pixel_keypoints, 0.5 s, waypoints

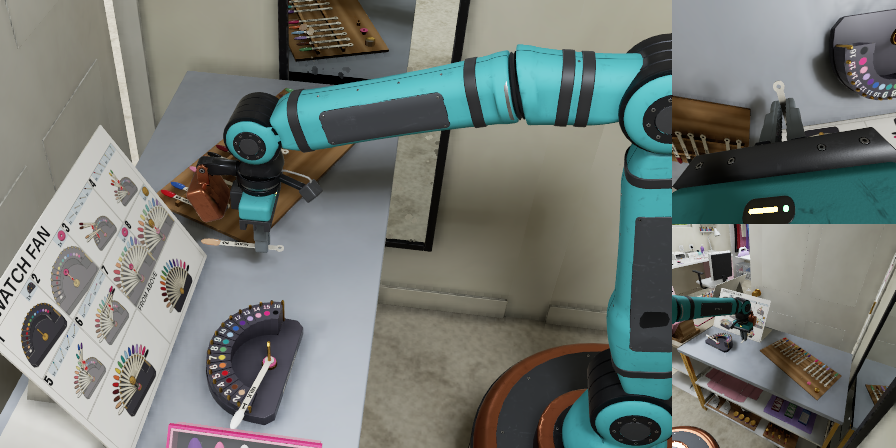R -120 29 1280, -3 75 67, -10 66 -74, 8. Camera 1729, 3 -75 -66

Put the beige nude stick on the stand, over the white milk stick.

R422541401420622403430633411
